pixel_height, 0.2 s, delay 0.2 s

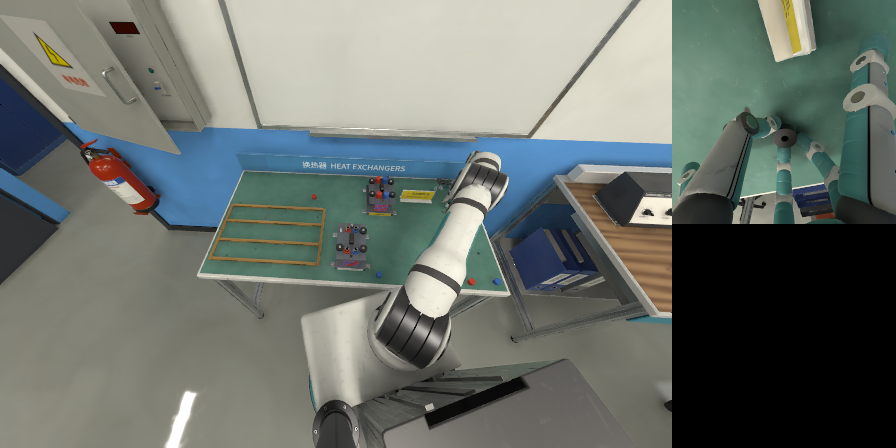R 542 812 686, 0 100 0, 96 0 28, 26, tips 0 -20 148, 108 -35 133, 13 18 148, -13 18 148, -113 -36 129. Base. Camera 829, 0 82 58, 100 0 0

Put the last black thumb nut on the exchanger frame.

R450203019500500500483t500514491i496502503m492489492r508490493l507502506 B500500500
